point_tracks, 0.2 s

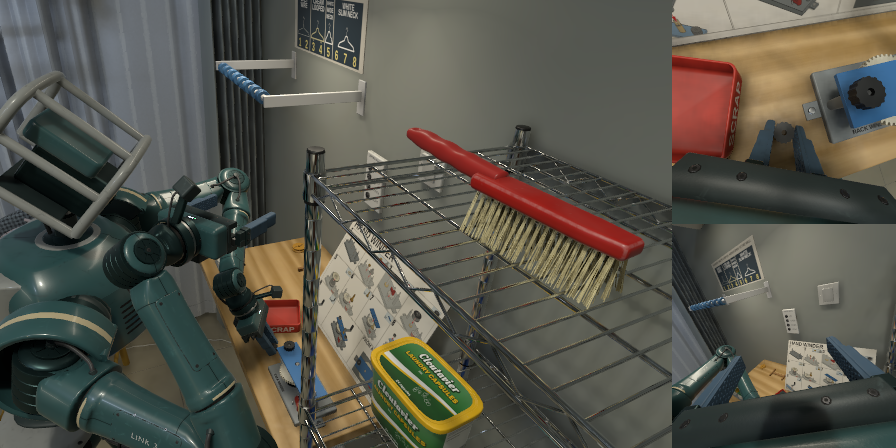R -160 -22 769, 47 -33 82, 88 26 -40, 110. L -162 308 1180, 42 81 42, -2 47 -88, 25. Base. Camera 850, 5 -88 -47
0: (184.6, 235.2, 0.670)
1: (207.5, 199.9, 0.794)
2: (270.6, 219.9, 0.743)
10: (247.3, 310.2, 1.130)
11: (269.5, 351.2, 1.160)
12: (272.1, 338.6, 1.200)
base: (0.000, 0.000, 0.000)

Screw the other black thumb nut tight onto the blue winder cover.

0: (184.9, 235.0, 0.670)
1: (207.8, 199.8, 0.795)
2: (270.8, 219.8, 0.743)
10: (247.5, 310.0, 1.131)
11: (270.5, 347.3, 1.172)
12: (271.6, 341.7, 1.190)
